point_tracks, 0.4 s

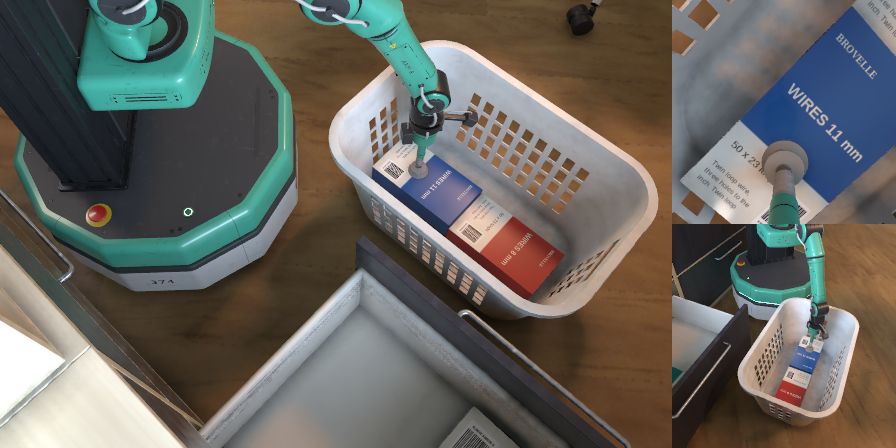R 184 -121 1420, 3 46 89, 11 88 -46, 0. Camera 1302, -1 -43 -90
0: (422.1, 138.2, 1.313)
1: (416.3, 165.3, 1.425)
2: (417.8, 172.8, 1.416)

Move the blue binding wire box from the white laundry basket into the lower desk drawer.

0: (427.0, 115.2, 1.234)
1: (420.5, 146.0, 1.345)
2: (422.1, 153.8, 1.336)
